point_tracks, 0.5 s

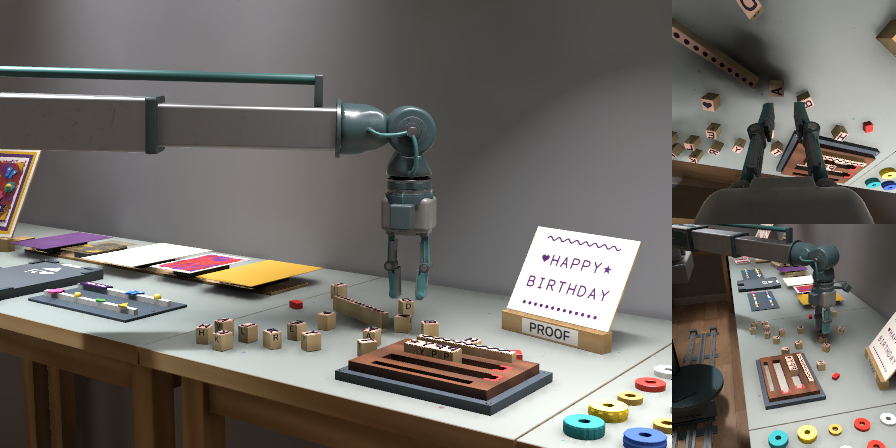R 105 92 1442, 0 99 15, 95 5 -32, 26. Base. Camera 381, 0 -99 -15
0: (407.9, 204.8, 1.424)
1: (392.0, 285.6, 1.449)
2: (422.6, 287.7, 1.435)
base: (0.000, 0.000, 0.000)

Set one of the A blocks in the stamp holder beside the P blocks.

0: (404.3, 212.0, 1.445)
1: (389.2, 290.9, 1.474)
2: (418.0, 294.0, 1.454)
